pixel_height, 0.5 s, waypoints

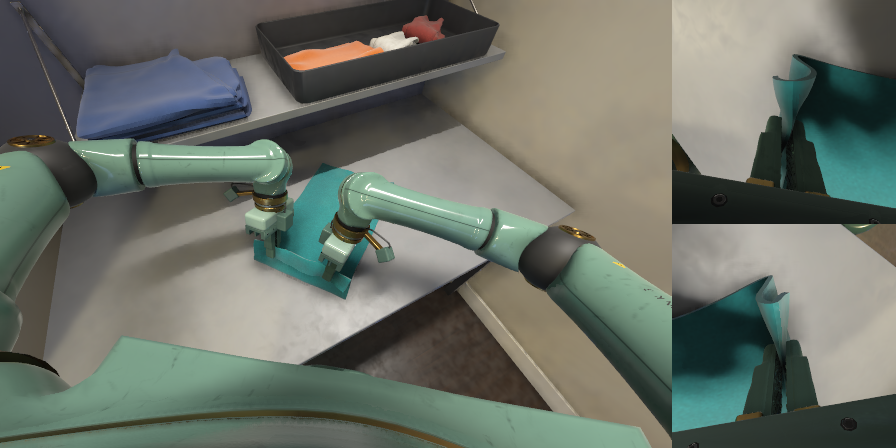R -15 507 209, -30 90 -31, -38 -41 -83, 6. L -148 508 266, -10 91 -40, 38 41 83, 6. Base. Head 9 56. Camera 564, 0 83 56, 100 0 0

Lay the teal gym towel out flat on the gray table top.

R333263046482500510499 L279242045481500509501 B500500500 E500500
